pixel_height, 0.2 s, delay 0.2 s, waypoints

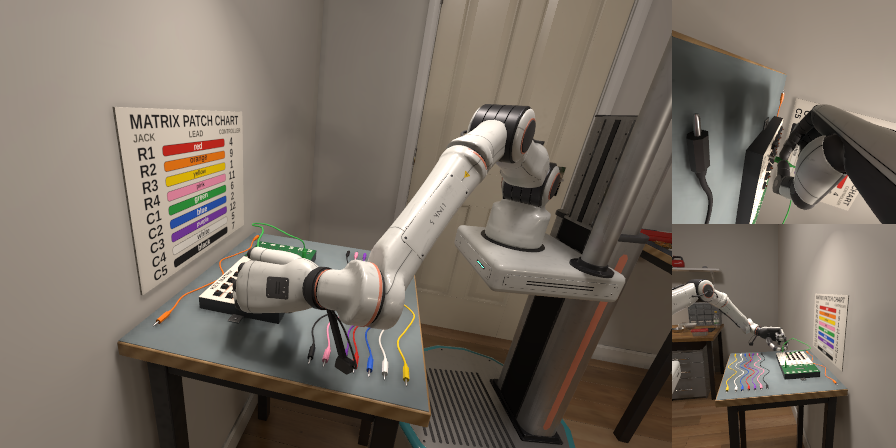R -116 354 555, -20 43 88, -98 -5 -20, 0, tips 23 50 155, 27 73 158, 9 65 88, -14 62 79, -31 60 72. Base. Camera 413, 3 34 94, 100 -9 0

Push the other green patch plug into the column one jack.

R266290053500500500500t505526486i506475481m500500500r500500500l501500499 B500500500
